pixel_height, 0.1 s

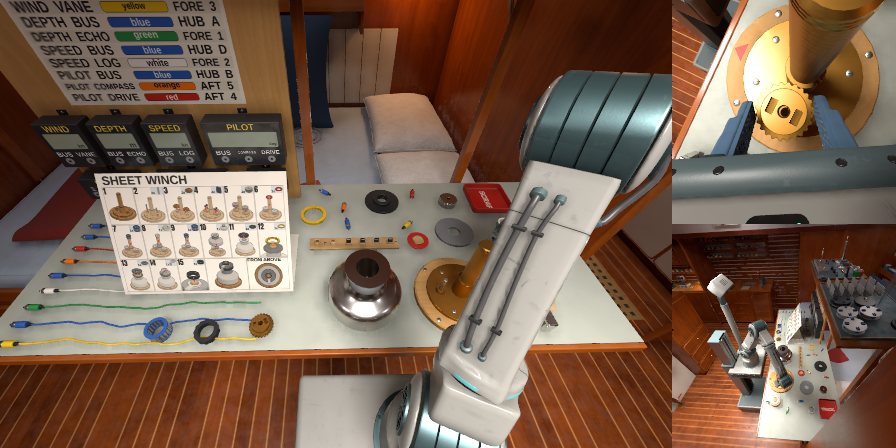R 356 545 355, -42 87 -25, -52 0 86, 55. Base. Head -1 47. Camera 647, 0 73 68, 100 0 0

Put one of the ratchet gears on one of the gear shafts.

R493272100500500500490 B500500500
